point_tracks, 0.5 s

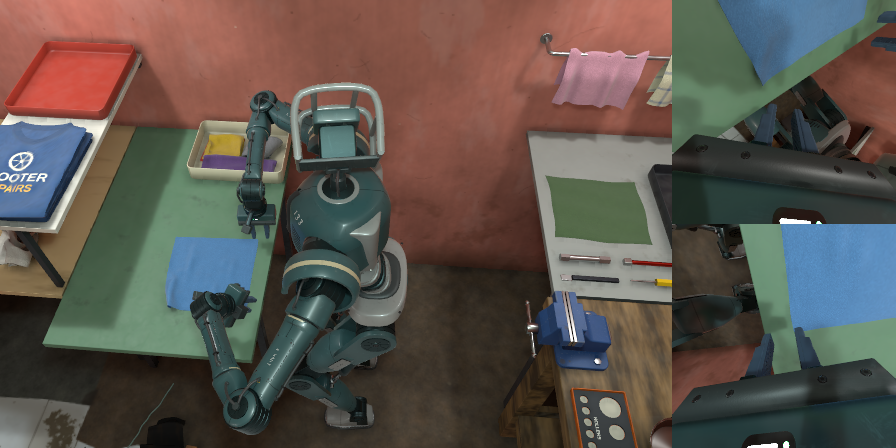R -235 31 1782, 1 61 79, -100 2 0, 31. L -244 227 1613, 38 10 92, 47 -88 -10, 22. Base. Camera 2274, -1 -61 -79
0: (255.0, 208.8, 1.686)
1: (267.8, 232.9, 1.782)
2: (251.5, 233.3, 1.781)
10: (224.6, 304.8, 1.503)
11: (251.7, 297.0, 1.611)
12: (244.9, 309.9, 1.615)
base: (0.000, 0.000, 0.000)

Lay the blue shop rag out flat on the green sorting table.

0: (250.5, 207.1, 1.668)
1: (263.7, 231.5, 1.763)
2: (247.3, 231.9, 1.763)
10: (209.6, 303.3, 1.478)
11: (237.3, 298.4, 1.588)
12: (227.5, 311.1, 1.592)
